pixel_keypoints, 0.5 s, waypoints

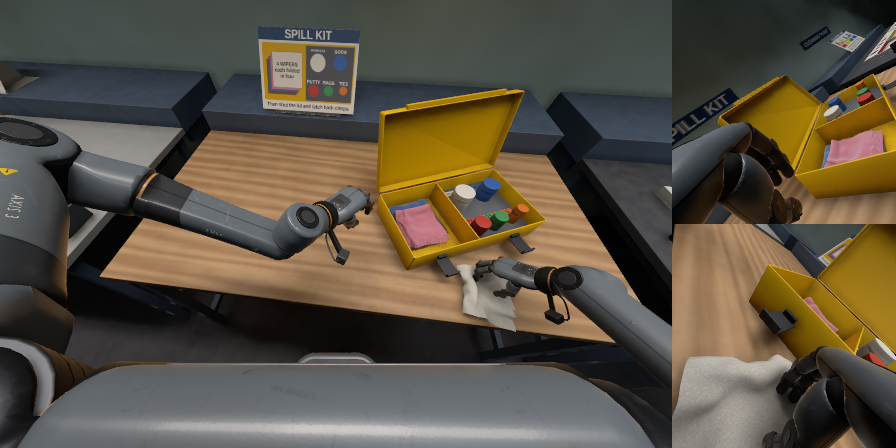R 443 176 652, 0 57 82, -59 -67 46, 44, tips 17 17 123, 26 77 125, 6 77 124, -13 40 67. L 62 -22 580, 28 24 93, -60 80 -3, 24, tips 17 -27 124, 25 -66 125, 6 -67 124, -13 -40 66. Base. Head 0 55. Camera 655, 0 -57 -82

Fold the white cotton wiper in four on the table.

R675565500659607495638575505t500500500i500502500m500500501r500500500 L512462501517498500529474501t500500500i500500500m500500500r500500500 B500500500
